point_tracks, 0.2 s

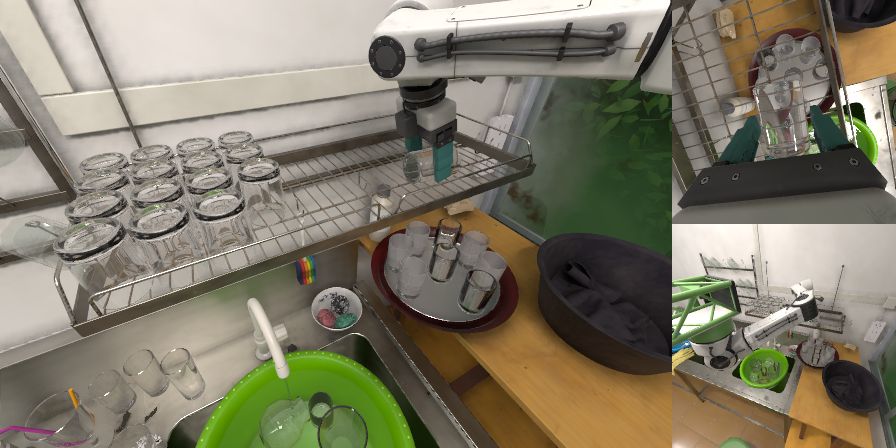R 170 -113 533, 28 66 70, 39 58 -71, 71. Base. Head -15 38. Camera 1014, 0 -79 -62
0: (422.9, 99.2, 0.450)
1: (413.0, 151.6, 0.566)
2: (443.4, 172.9, 0.501)
base: (0.000, 0.000, 0.000)
head: (-0.263, 0.663)

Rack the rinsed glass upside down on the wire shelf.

0: (409.7, 106.4, 0.449)
1: (411.8, 152.3, 0.565)
2: (442.3, 173.2, 0.500)
